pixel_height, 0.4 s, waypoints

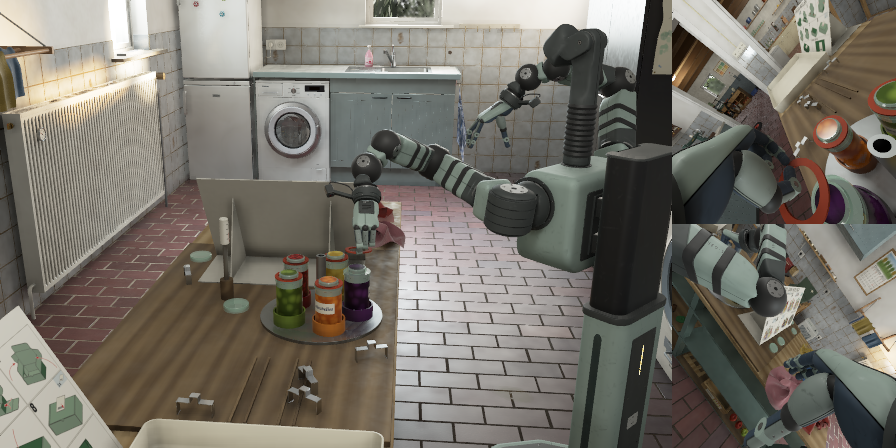R 412 387 1864, 1 100 0, -100 1 -1, 81, tips 13 -10 103, 18 89 104, 3 90 105, -11 90 102. L 52 539 1429, -3 99 -11, -1 11 99, 0, tips 14 -30 91, 16 -45 92, 6 -37 53, -8 -36 47. Base. Camera 720, 0 31 95, 100 0 0

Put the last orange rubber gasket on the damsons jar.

R488143333t500500500i500500500 L358263156500498500501t501494497i501505497m500500501r500500500 B500500500
